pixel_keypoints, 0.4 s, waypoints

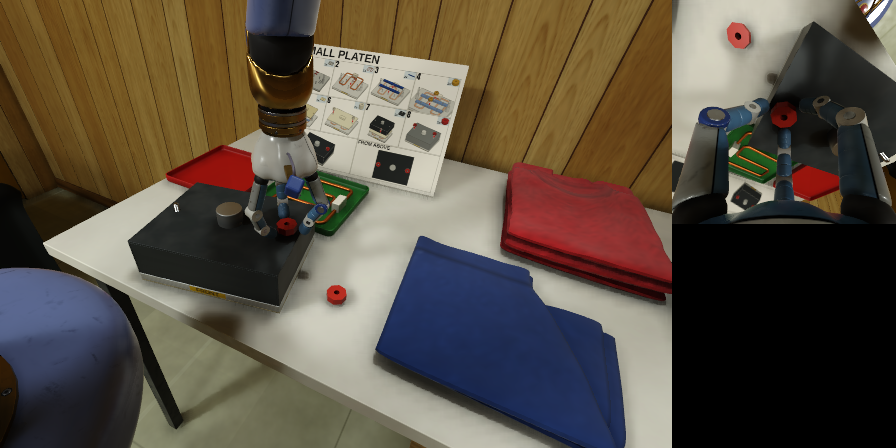R -76 -3 522, -6 80 60, -96 -20 18, 41, tips 0 -28 146, 25 14 147, -24 14 146. Camera 416, 7 -80 -60

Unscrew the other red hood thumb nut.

R447388500456515463445479534t500500500i500500500m500500501
